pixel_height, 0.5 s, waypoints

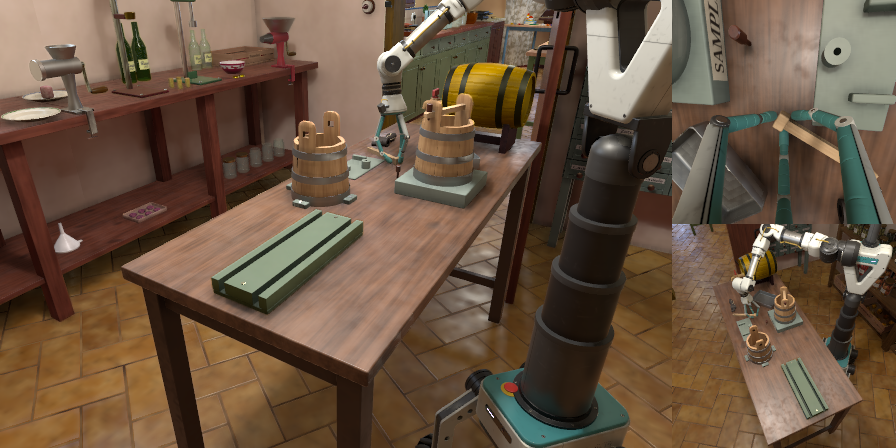R 193 501 1457, 10 98 -17, -49 19 85, 26, tips 0 -19 200, 17 10 200, -17 10 200. Base. Camera 517, 0 45 89, 100 0 0

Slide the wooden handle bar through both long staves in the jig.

R395158017500500500478t500519494i477487491m523487491
